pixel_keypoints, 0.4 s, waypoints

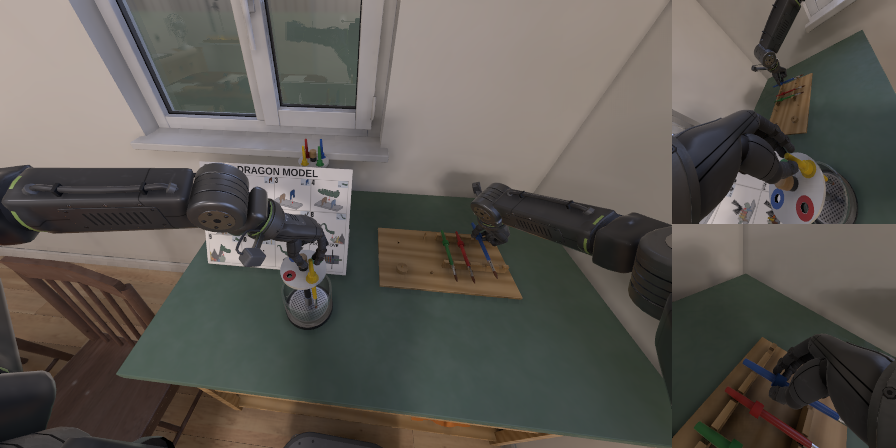R 422 35 701, -15 44 88, 98 15 9, 14, tips 12 25 105, 21 51 106, 5 52 105, -8 34 51, -18 33 46. L -48 69 450, 6 74 67, -87 37 -33, 11, tips 12 -26 105, 19 -49 105, 5 -51 106, -8 -34 51, -18 -34 46. Base. Camera 1395, 0 -72 -69

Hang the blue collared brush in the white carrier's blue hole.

R679473366632499390638498395t501506499i499496499m500498499r500500500l500500500 L470413417474517406494502416t500503500i500494500m500496500r500500503l500500502 B500500500
